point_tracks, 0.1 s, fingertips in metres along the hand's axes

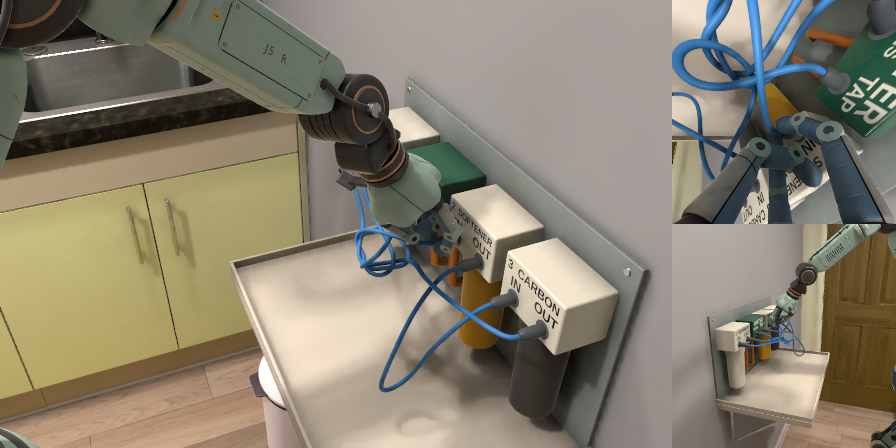R 135 22 862, 51 58 64, 78 -63 -5, 18, tips 0 28 100, 9 -7 140, -9 -6 140. Camera 1564, -2 -82 -58
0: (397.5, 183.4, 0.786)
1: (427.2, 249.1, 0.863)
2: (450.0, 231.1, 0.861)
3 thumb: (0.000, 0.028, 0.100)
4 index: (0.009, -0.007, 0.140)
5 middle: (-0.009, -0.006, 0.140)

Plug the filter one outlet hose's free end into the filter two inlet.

0: (408.2, 180.6, 0.789)
1: (441.2, 242.8, 0.867)
2: (456.3, 230.6, 0.865)
3 thumb: (0.000, 0.028, 0.099)
4 index: (0.000, 0.002, 0.140)
5 middle: (0.000, 0.002, 0.139)
